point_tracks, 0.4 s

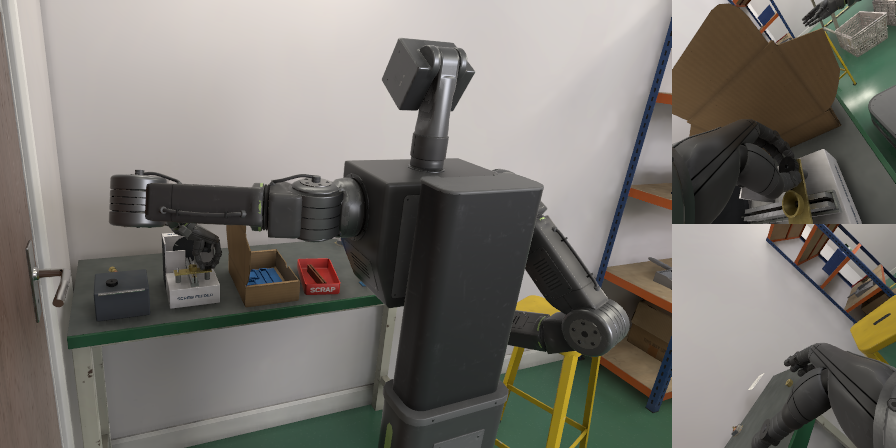R 281 137 1343, -64 -36 68, 77 -20 61, 81, tips 13 -10 103, 18 89 104, 3 90 105, -11 90 102, -24 88 86. L -333 104 1266, -9 94 34, -74 17 -66, 15, tips 15 -26 104, 21 -53 105, 5 -54 105, -8 -34 51, -18 -33 46. Base. Camera 653, 8 -94 -34
0: (474.6, 293.2, 1.261)
1: (426.0, 278.0, 1.312)
2: (449.6, 268.3, 1.373)
3: (0.013, -0.010, 0.103)
4: (0.018, 0.089, 0.104)
5: (0.003, 0.090, 0.105)
6: (-0.011, 0.090, 0.102)
7: (-0.024, 0.088, 0.086)
10: (205.7, 219.6, 1.225)
11: (199.5, 264.9, 1.255)
12: (211.9, 261.9, 1.278)
13: (0.015, -0.026, 0.104)
14: (0.021, -0.053, 0.105)
15: (0.005, -0.054, 0.105)
16: (-0.008, -0.034, 0.051)
17: (-0.018, -0.033, 0.046)
base: (0.000, 0.000, 0.000)

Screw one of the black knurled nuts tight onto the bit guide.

0: (474.4, 293.2, 1.261)
1: (425.9, 278.0, 1.313)
2: (449.5, 268.3, 1.374)
10: (206.5, 219.3, 1.228)
11: (203.3, 262.7, 1.269)
12: (211.3, 263.3, 1.269)
13: (0.013, -0.045, 0.097)
14: (0.019, -0.045, 0.102)
15: (0.005, -0.045, 0.101)
16: (-0.008, -0.034, 0.049)
17: (-0.018, -0.034, 0.044)
